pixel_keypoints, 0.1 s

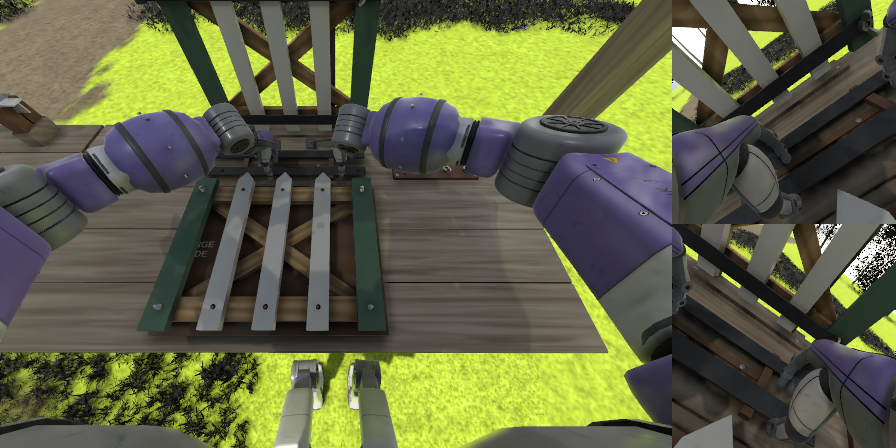R 15 -169 638, -1 50 87, 0 -87 50, 41, tips 15 19 124, 23 75 125, 6 74 125, -10 40 66. L -186 -169 640, 0 50 87, 0 87 -50, 40, tips 15 -19 124, 23 -75 126, 6 -75 125, -10 -40 66. Base. Head 0 60. Camera 1333, 0 -50 -87

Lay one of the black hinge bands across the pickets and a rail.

R506362518504428512504402518t500500500i500500500m500500500r500500500 L423361519434428513437401518t500499500i500500500m500500500r499500500 B500500500 E500499
